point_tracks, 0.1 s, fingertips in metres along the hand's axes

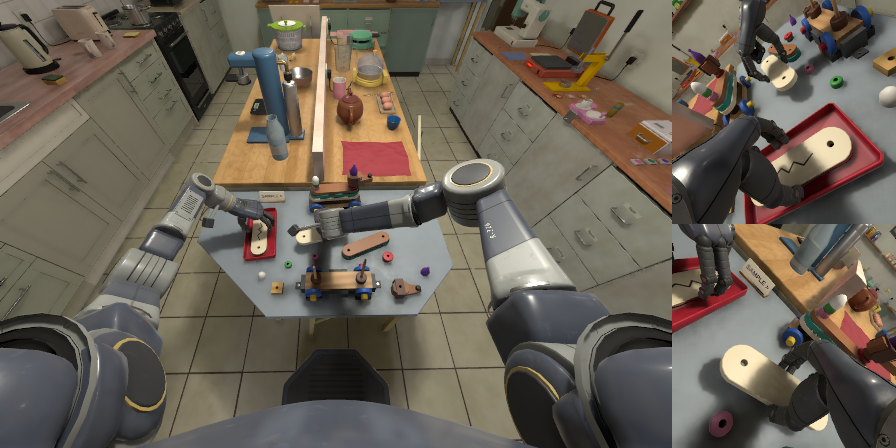R -48 29 785, 0 58 82, -24 -79 56, 49, tips 15 15 124, 24 79 125, 7 79 125, -10 42 56, -22 42 51. L -281 15 813, 0 58 82, -99 12 -8, 61, tips 15 -9 124, 24 -84 125, 6 -85 125, -10 -40 66, -22 -39 59. Base. Head 0 54. Camera 712, 0 -58 -82
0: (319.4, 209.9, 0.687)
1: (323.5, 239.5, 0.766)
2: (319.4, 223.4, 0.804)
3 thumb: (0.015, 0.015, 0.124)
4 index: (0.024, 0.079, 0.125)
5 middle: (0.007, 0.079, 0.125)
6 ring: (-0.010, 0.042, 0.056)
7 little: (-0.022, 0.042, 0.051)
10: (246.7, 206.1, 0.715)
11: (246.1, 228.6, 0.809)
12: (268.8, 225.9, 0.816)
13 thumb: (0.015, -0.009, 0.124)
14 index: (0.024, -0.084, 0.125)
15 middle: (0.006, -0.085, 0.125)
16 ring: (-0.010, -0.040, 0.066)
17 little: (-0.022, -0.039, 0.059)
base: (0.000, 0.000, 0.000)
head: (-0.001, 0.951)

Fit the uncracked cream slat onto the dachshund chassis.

0: (319.4, 209.9, 0.687)
1: (323.0, 237.7, 0.769)
2: (319.8, 225.0, 0.800)
3 thumb: (0.017, 0.044, 0.117)
4 index: (0.023, 0.062, 0.122)
5 middle: (0.006, 0.064, 0.121)
6 ring: (-0.010, 0.042, 0.057)
10: (246.9, 206.1, 0.714)
11: (246.2, 228.6, 0.808)
12: (269.0, 225.9, 0.815)
13 thumb: (0.015, -0.008, 0.125)
17 little: (-0.022, -0.039, 0.060)
head: (-0.002, 0.949)
